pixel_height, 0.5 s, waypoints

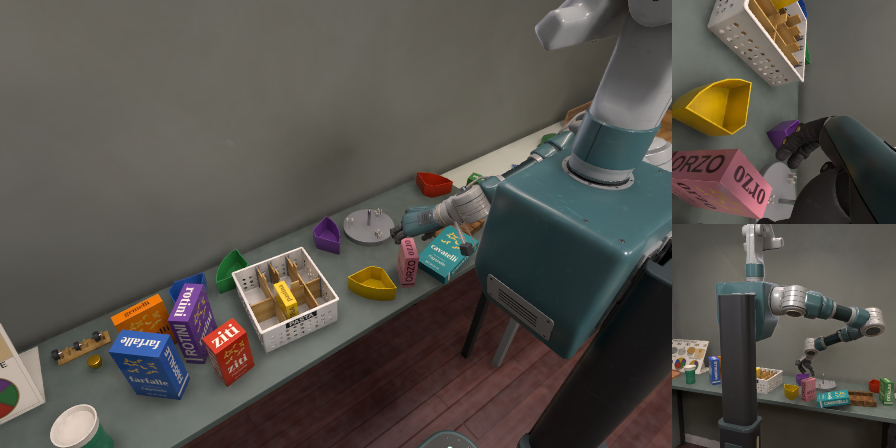R 201 757 829, -3 87 49, -100 0 -5, 57, tips 15 11 124, 24 82 125, 7 83 125, -10 40 66, -21 39 59. Base. Camera 921, -1 65 76, 100 1 0

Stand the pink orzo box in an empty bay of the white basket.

R408250112500498500499t500500500i500500500m500500500l500500500 B500500500
